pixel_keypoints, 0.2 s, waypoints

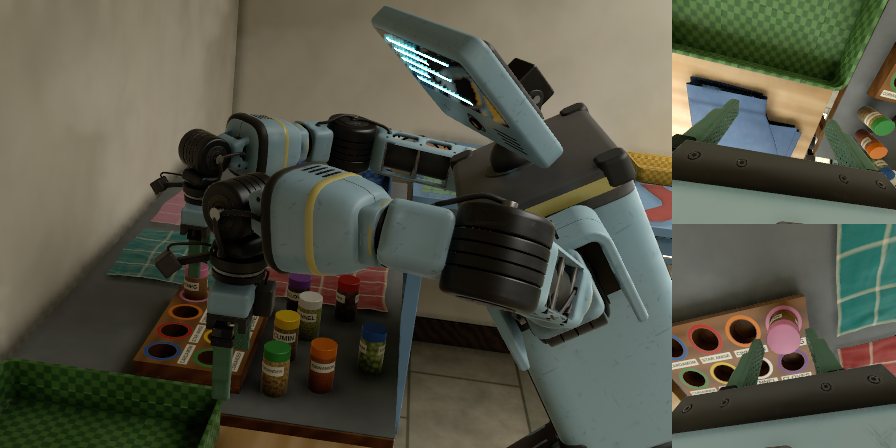R -247 71 1504, -11 93 35, 9 -34 94, 54. L -129 173 1033, -11 93 35, 9 -34 93, 110. Base. Camera 720, 11 -93 -35

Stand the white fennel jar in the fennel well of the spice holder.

R377446491369552491379529491 L402575500
